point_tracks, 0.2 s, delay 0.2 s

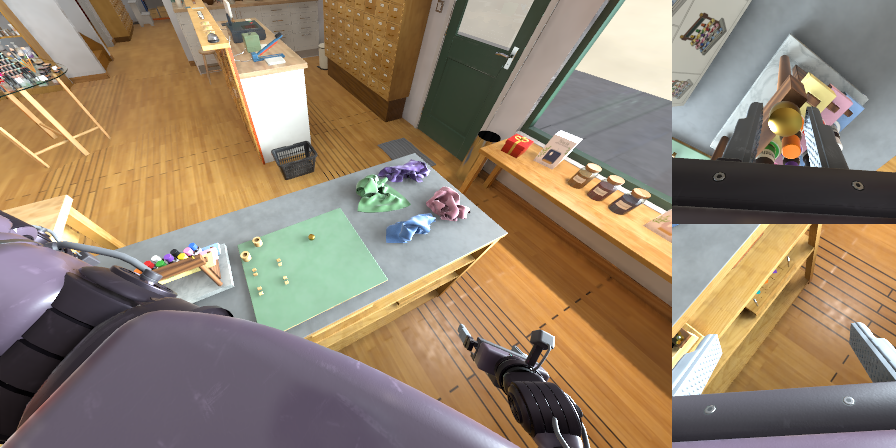R 369 283 542, 26 0 96, 91 32 -25, 110. L -635 168 615, 0 60 80, -84 -43 33, 35. Base. Camera 835, 0 -61 -79
0: (512.0, 371.2, 0.427)
1: (459.1, 327.9, 0.559)
2: (517.3, 352.2, 0.526)
10: (61.0, 264.2, 0.519)
11: (98.9, 279.0, 0.624)
12: (108.9, 289.5, 0.606)
base: (0.000, 0.000, 0.000)

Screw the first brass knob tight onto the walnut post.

0: (512.0, 371.1, 0.427)
1: (459.1, 327.9, 0.559)
2: (517.3, 352.1, 0.526)
10: (60.5, 264.1, 0.519)
11: (91.9, 287.0, 0.610)
12: (114.7, 281.2, 0.620)
